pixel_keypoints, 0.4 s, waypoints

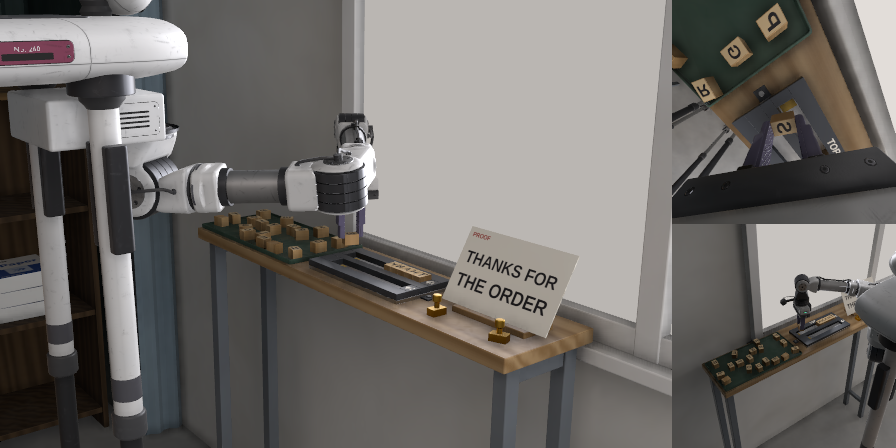R 31 16 1887, 0 97 25, 96 -7 29, 31. Base. Camera 564, 0 -97 -25

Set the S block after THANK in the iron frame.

R542442466534528465549523469 B500500500
